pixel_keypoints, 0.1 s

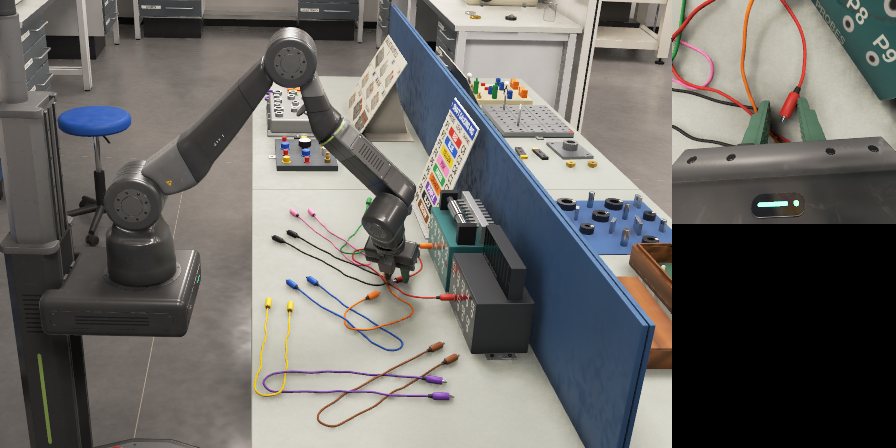R 139 116 1953, 18 58 80, 92 20 -35, 30. Base. Camera 1786, 3 -91 -41

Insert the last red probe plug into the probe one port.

R553527499549567499570574499
